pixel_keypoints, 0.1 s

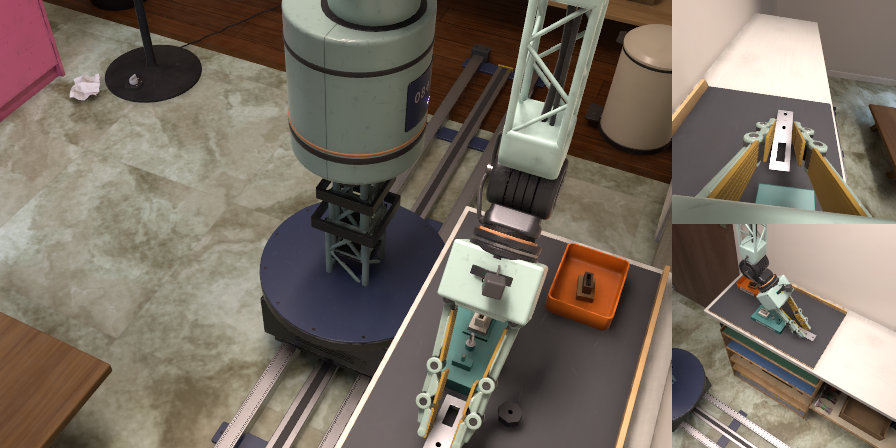R 145 265 1024, -30 95 8, -90 -31 31, 33. Base. Camera 976, -1 -69 -72

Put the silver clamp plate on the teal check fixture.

R643630488621763493607753483 B500500500
